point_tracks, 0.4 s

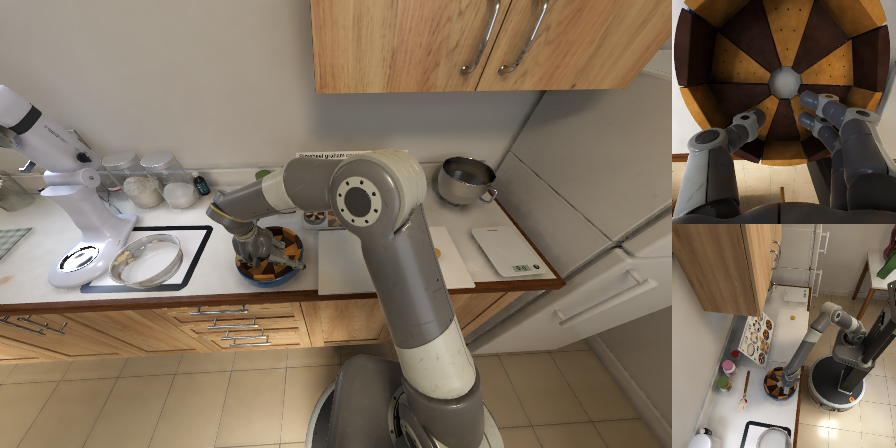R -235 130 764, 7 59 80, 100 -7 -3, 44, tips 0 -37 176, 30 29 178, 0 30 178, -30 124 157. Base. Head 11 47. Camera 694, 0 -68 -73
0: (253.1, 242.8, 0.667)
1: (256.5, 261.8, 0.765)
2: (275.0, 260.6, 0.763)
3: (0.000, -0.037, 0.176)
4: (0.030, 0.029, 0.178)
5: (0.000, 0.030, 0.178)
6: (-0.030, 0.124, 0.157)
base: (0.000, 0.000, 0.000)
head: (0.186, 0.822)

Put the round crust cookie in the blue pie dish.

0: (249.3, 233.7, 0.638)
1: (253.1, 256.7, 0.730)
2: (270.9, 250.9, 0.740)
3: (0.000, -0.032, 0.176)
5: (0.000, 0.029, 0.178)
6: (-0.030, 0.125, 0.157)
head: (0.184, 0.821)
